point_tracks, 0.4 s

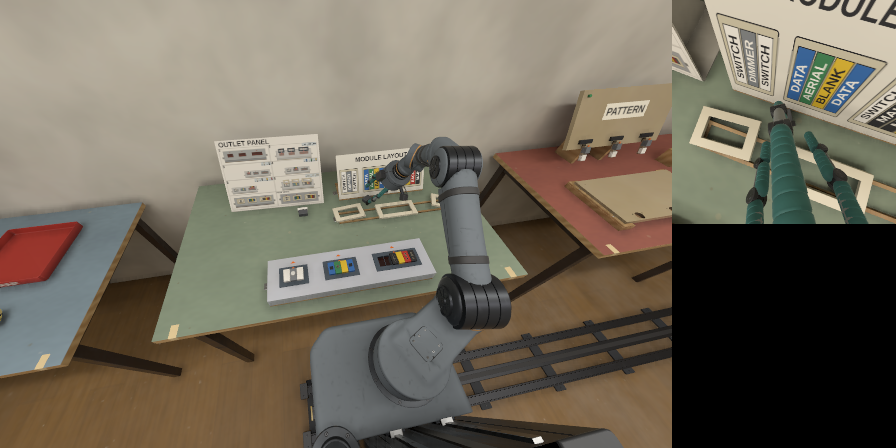R 167 -139 997, -34 26 91, 35 -86 38, 69. Base. Camera 762, 0 -63 -78
0: (387.2, 180.2, 0.888)
1: (369.5, 200.1, 0.980)
2: (375.2, 183.9, 1.014)
base: (0.000, 0.000, 0.000)

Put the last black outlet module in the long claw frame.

0: (382.2, 184.4, 0.922)
1: (365.7, 203.3, 1.014)
2: (371.2, 187.6, 1.048)
